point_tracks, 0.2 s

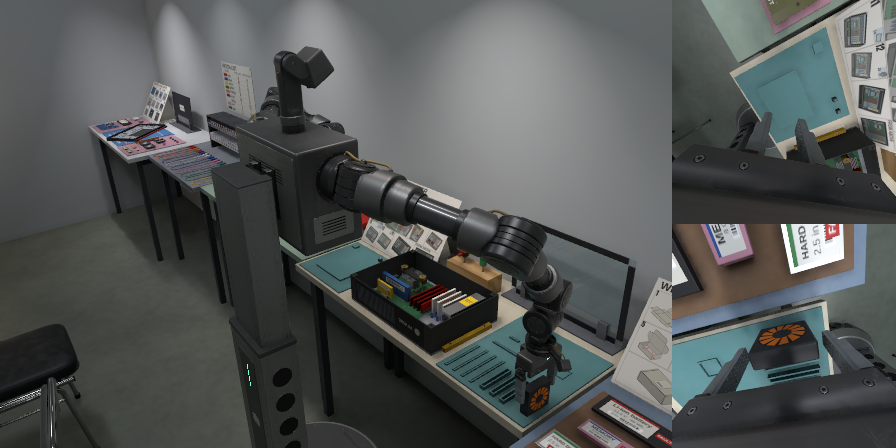R 494 407 1393, 7 90 42, -84 28 -46, 102. L -8 -55 2084, 7 90 42, 99 -3 -11, 33. Base. Camera 1054, -7 -91 -42
0: (538.7, 348.0, 1.342)
1: (550.9, 377.3, 1.421)
2: (517.6, 397.7, 1.365)
10: (330.4, 177.8, 2.034)
11: (340.0, 208.0, 2.081)
12: (325.6, 208.4, 2.087)
base: (0.000, 0.000, 0.000)

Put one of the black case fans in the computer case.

0: (538.7, 348.3, 1.341)
1: (545.7, 380.9, 1.411)
2: (523.3, 394.6, 1.373)
